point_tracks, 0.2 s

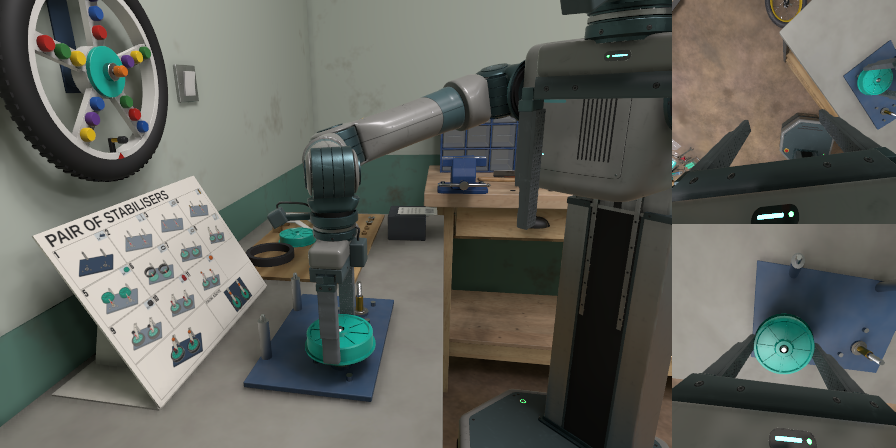R 7 174 705, 5 95 30, 23 -30 93, 103. L 250 3 420, 4 96 29, -72 -17 67, 128. Base. Camera 442, -4 -95 -29
0: (335.6, 262.8, 0.669)
1: (329.9, 355.8, 0.648)
2: (347.1, 314.3, 0.762)
10: (618.8, 94.0, 0.385)
11: (522.0, 214.0, 0.470)
12: (700.5, 242.6, 0.370)
base: (0.000, 0.000, 0.000)

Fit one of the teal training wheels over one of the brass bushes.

0: (335.7, 267.2, 0.671)
1: (330.8, 358.1, 0.654)
2: (346.6, 319.6, 0.759)
10: (618.6, 94.0, 0.385)
11: (521.9, 214.0, 0.470)
12: (700.3, 242.6, 0.371)
